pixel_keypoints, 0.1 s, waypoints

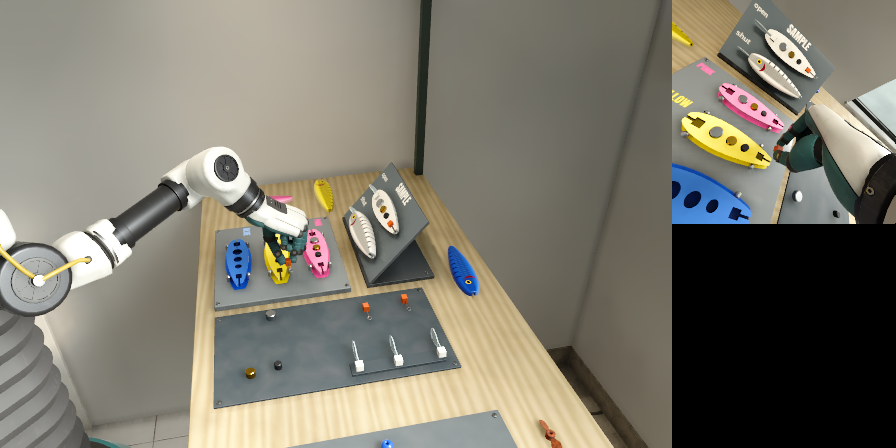R -87 61 1010, 4 85 53, 98 -12 13, 0, tips 15 34 125, 17 54 126, 7 44 64, -10 41 58, -22 41 52. Base. Camera 646, -4 -85 -53

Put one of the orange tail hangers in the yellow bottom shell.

R435466515436551514447548514t501511497i501491497m500500500r500500500l500500500 B500500500
